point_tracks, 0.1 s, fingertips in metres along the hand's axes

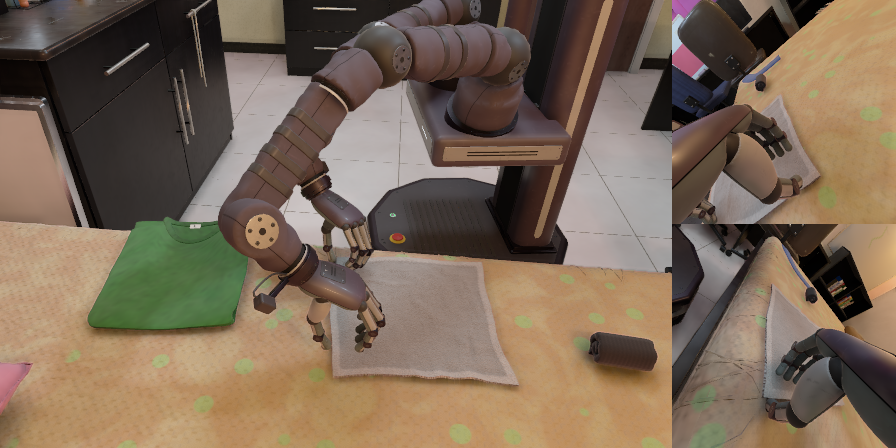R 16 73 1034, -2 92 39, 90 18 -39, 36, tips 15 17 140, 21 67 141, 4 67 141, -12 68 136, -27 71 121. L 11 189 792, 7 80 59, -100 3 8, 36, tips 15 -16 140, 21 -67 141, 4 -67 140, -12 -68 136, -27 -71 121. Camera 690, 0 -81 -59
0: (344.0, 203.9, 0.988)
1: (330.5, 255.2, 1.045)
2: (354.8, 260.8, 1.024)
3 thumb: (0.015, 0.017, 0.140)
4 index: (0.021, 0.067, 0.141)
5 middle: (0.004, 0.067, 0.141)
6 ring: (-0.012, 0.068, 0.136)
7 little: (-0.027, 0.071, 0.121)
10: (336.8, 286.5, 0.721)
11: (324.5, 341.7, 0.794)
12: (359.6, 341.1, 0.790)
13 thumb: (0.015, -0.016, 0.140)
14 index: (0.021, -0.067, 0.141)
15 middle: (0.004, -0.067, 0.140)
16 ring: (-0.012, -0.068, 0.136)
17 little: (-0.027, -0.071, 0.121)

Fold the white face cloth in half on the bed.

0: (344.2, 204.2, 0.989)
1: (330.7, 255.5, 1.046)
2: (355.1, 261.1, 1.024)
3 thumb: (0.016, 0.017, 0.140)
10: (336.5, 298.7, 0.736)
11: (324.4, 351.7, 0.809)
12: (359.1, 351.2, 0.805)
15 middle: (0.004, -0.068, 0.140)
